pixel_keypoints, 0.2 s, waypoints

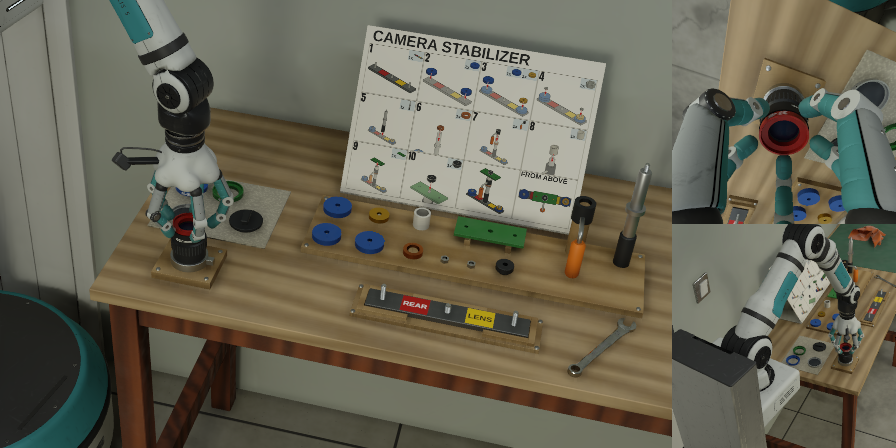R -236 -6 1790, -5 79 62, 74 -38 55, 56, tips 0 -36 147, 35 -11 146, 21 29 147, -22 29 146, -35 -12 147. Camera 2001, 5 -79 -61

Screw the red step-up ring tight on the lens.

R350401500342510498363477502t500504500i495502500m497496500r502497500l503501500
